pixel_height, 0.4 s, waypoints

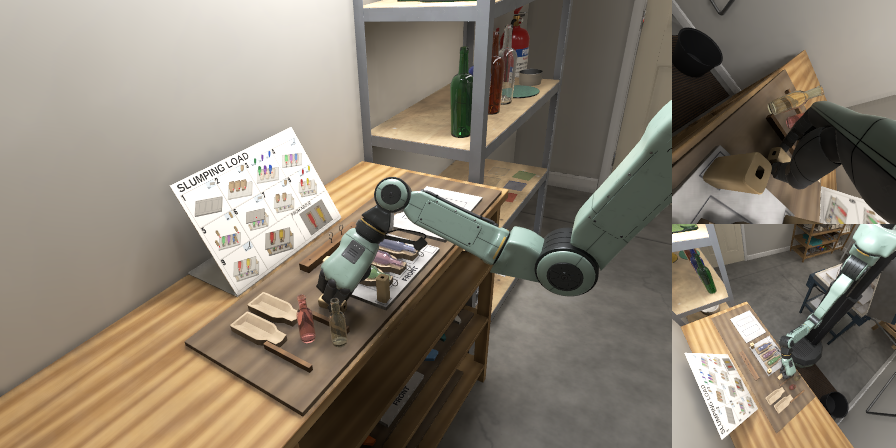R -59 662 804, -33 91 23, -58 0 -82, 8, tips 20 37 148, 21 74 150, 8 53 80, -13 49 71. Base. Camera 697, -5 50 86, 100 10 0

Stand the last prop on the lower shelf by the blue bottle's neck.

R341279086494512491492t501513497i502488496m500500497r500501497 B500500500
